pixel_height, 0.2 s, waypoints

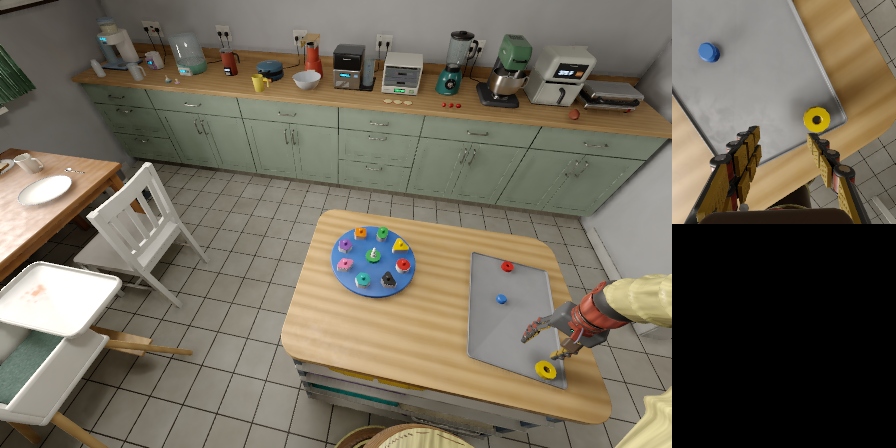R 574 799 256, 0 100 1, 70 1 -72, 62. Base. Camera 916, 0 75 66, 100 0 0

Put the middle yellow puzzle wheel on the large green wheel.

R556358096499497499500 B500501500
